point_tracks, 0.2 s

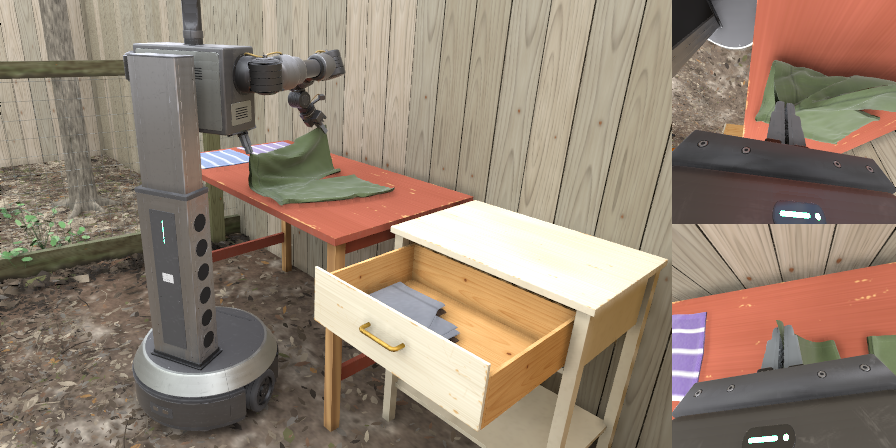R -54 -421 2314, 48 49 73, 71 27 -65, 4. L -339 -287 2007, 32 93 19, 68 -37 63, 2. Base. Camera 1422, 3 -93 -36
0: (309.0, 112.0, 2.227)
1: (321.1, 129.0, 2.322)
2: (324.7, 129.8, 2.306)
10: (237.0, 119.6, 1.983)
11: (250.2, 148.7, 2.013)
12: (245.7, 150.2, 2.000)
base: (0.000, 0.000, 0.000)

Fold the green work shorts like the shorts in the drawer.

0: (309.0, 112.0, 2.227)
1: (321.3, 129.0, 2.320)
2: (324.4, 129.7, 2.307)
10: (237.0, 119.6, 1.983)
11: (249.9, 148.7, 2.013)
12: (245.9, 150.1, 2.000)
base: (0.000, 0.000, -0.029)
